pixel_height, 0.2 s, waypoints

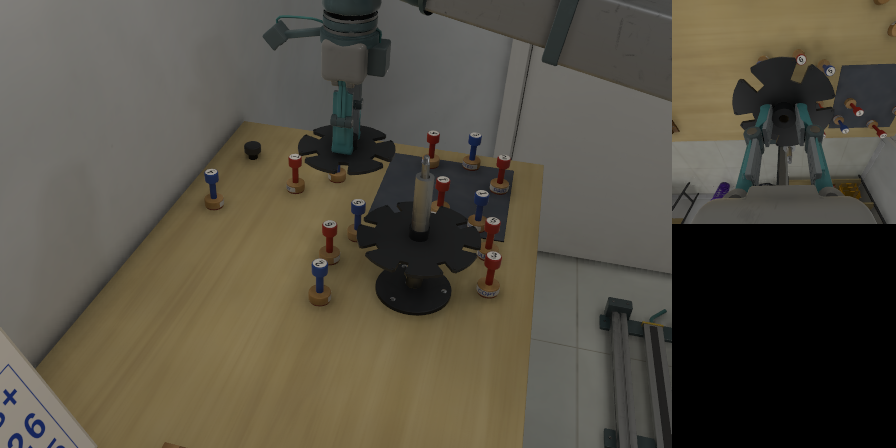R 19 427 791, -1 100 0, 26 0 96, 27. Base. Camera 664, 1 58 81, 100 -1 0

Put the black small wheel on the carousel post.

R397121264500500500490
